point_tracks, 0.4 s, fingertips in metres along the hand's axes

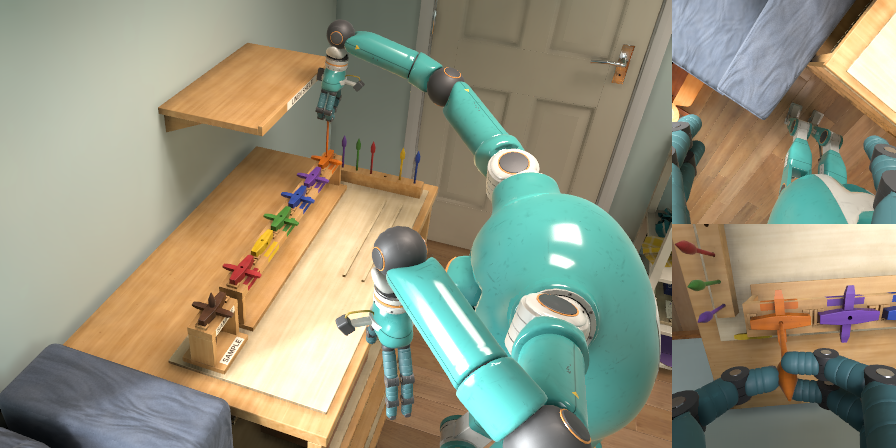R -21 -289 1769, -14 81 57, -34 50 -80, 2, tips 0 -11 129, 12 6 130, -12 9 131. L 76 228 1007, -4 81 59, -23 -58 78, 126, tips 0 75 145, 12 -74 147, -12 -74 147. Base. Camera 1063, 4 -81 -59
0: (333.5, 75.9, 1.701)
1: (328.8, 115.7, 1.778)
2: (326.0, 118.7, 1.761)
3 thumb: (0.000, -0.011, 0.129)
4 index: (0.012, 0.006, 0.130)
5 middle: (-0.012, 0.009, 0.131)
10: (390.9, 313.4, 0.937)
11: (370.8, 335.8, 1.064)
12: (398.3, 407.1, 0.950)
13 thumb: (0.000, 0.075, 0.145)
14 index: (0.012, -0.074, 0.147)
15 middle: (-0.012, -0.074, 0.147)
base: (0.000, 0.000, 0.000)

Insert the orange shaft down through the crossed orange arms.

0: (333.2, 79.0, 1.707)
1: (328.4, 118.7, 1.783)
2: (325.9, 121.5, 1.767)
3 thumb: (0.000, -0.005, 0.124)
4 index: (0.012, 0.003, 0.128)
5 middle: (-0.012, 0.001, 0.126)
10: (391.0, 313.3, 0.937)
11: (370.9, 335.7, 1.064)
12: (398.4, 407.0, 0.950)
